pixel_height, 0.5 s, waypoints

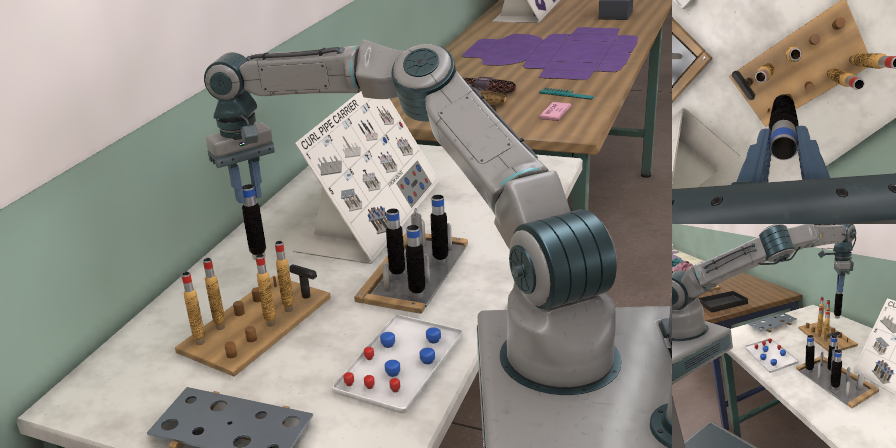R -229 650 1416, 0 100 0, -89 0 -45, 24. Base. Camera 906, -5 46 89, 99 10 0

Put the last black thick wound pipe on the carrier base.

R334172239500500500496 B500500500
